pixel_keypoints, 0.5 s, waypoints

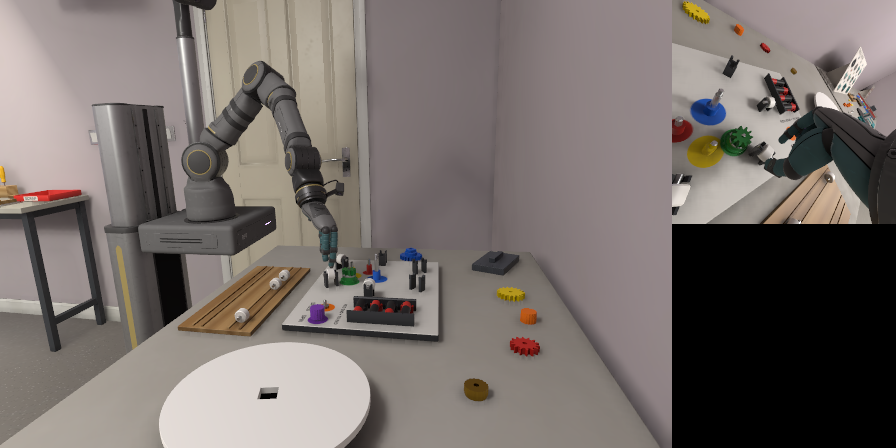R -16 70 827, 5 97 22, 30 19 -93, 17, tips 13 19 105, 13 60 106, 5 36 58. Base. Camera 319, -5 -97 -22

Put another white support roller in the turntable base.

R469454524466537522479544526t500496500i500504500m500501504 B500500500
